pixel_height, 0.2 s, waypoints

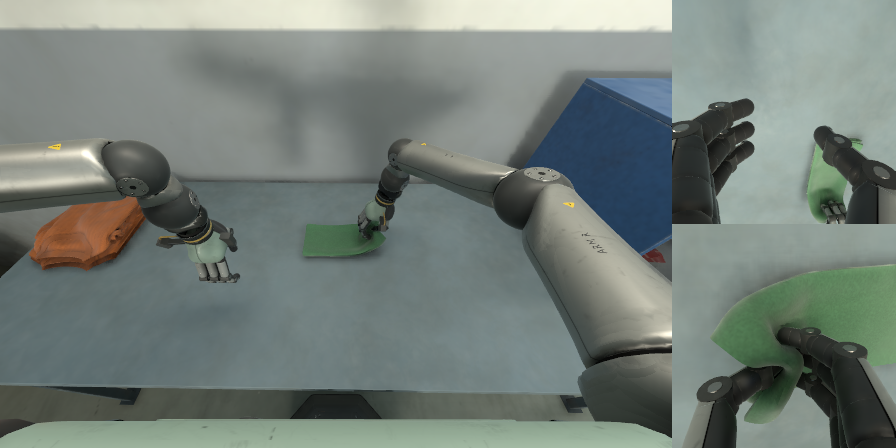R 116 623 521, -19 98 0, -98 -19 -1, 4, tips 0 -7 141, 23 4 143, 0 15 146, -23 7 145. L -262 493 318, 1 98 18, 0 -18 98, 56, tips 0 38 145, 23 -36 147, 0 -36 147, -23 -36 147. Base. Head 0 48. Camera 680, 0 75 67, 100 0 0

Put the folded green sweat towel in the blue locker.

R368228072500500501496t500520489i500495497m500483493r500490496 L228260186500500500501t500500500i500500500m500500500r500499499 B500500500 E500499
